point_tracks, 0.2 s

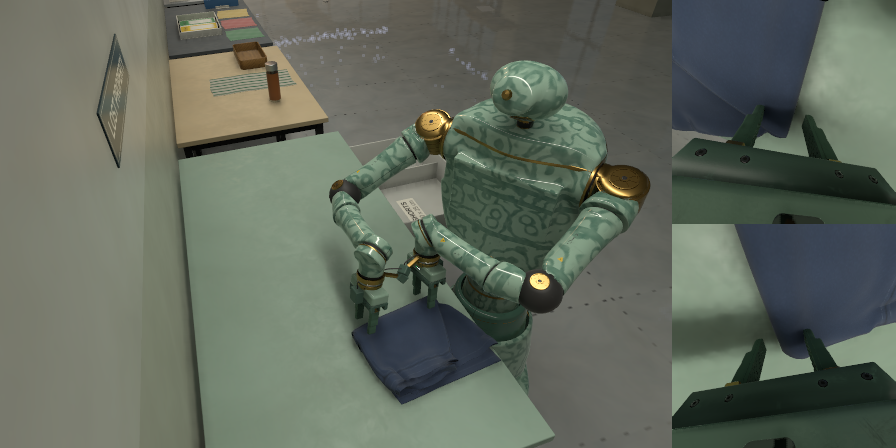R 76 252 1170, -6 88 46, 44 44 -78, 53. L 240 199 1233, 5 86 51, -44 -44 78, 54. Base. Camera 1791, -3 -78 -63
0: (368.7, 282.4, 1.114)
1: (357.4, 312.1, 1.198)
2: (371.4, 329.4, 1.141)
10: (425.3, 260.0, 1.171)
11: (415.0, 288.3, 1.262)
12: (431.1, 303.7, 1.204)
base: (0.000, 0.000, 0.000)

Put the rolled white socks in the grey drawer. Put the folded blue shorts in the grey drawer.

0: (369.0, 284.8, 1.120)
1: (357.7, 314.2, 1.204)
2: (371.6, 331.5, 1.146)
10: (425.2, 262.0, 1.177)
11: (414.9, 290.1, 1.267)
12: (430.9, 305.5, 1.209)
